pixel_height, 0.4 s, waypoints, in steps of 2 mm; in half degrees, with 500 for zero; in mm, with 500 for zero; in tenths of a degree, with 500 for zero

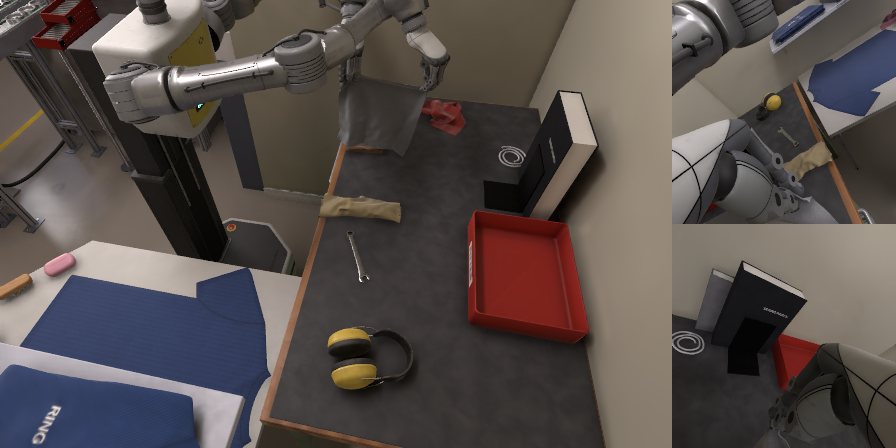R 250 597 963, 0 100 0, 69 0 -72, 0, tips 18 48 135, 24 56 136, 6 52 136, -11 51 131. L 24 601 1009, 0 100 0, 2 0 100, 0, tips 17 -43 135, 28 -51 135, 6 -53 136, -11 -52 132. Base. Camera 1820, -1 78 62, 100 1 0

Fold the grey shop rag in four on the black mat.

R426085609t503524489i497484494m499493496r500501500 L344078608500500500501t503475490i493512495m500510495r500500500 B500500500
